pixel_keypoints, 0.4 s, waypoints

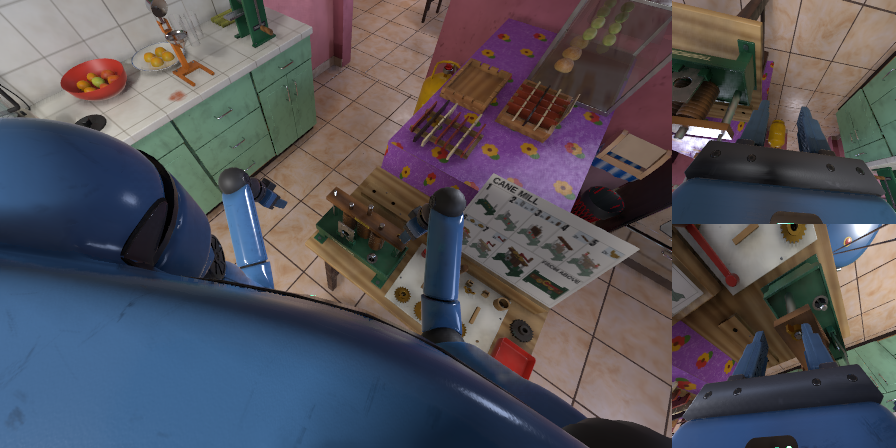R 235 32 776, -9 36 93, -85 46 -26, 49. L -200 -81 846, 27 12 96, -78 -56 29, 41. Base. Camera 1732, 0 -46 -89

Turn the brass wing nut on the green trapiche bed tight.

R600493503588504502574517508 L421448514435454512448468512 B501503504
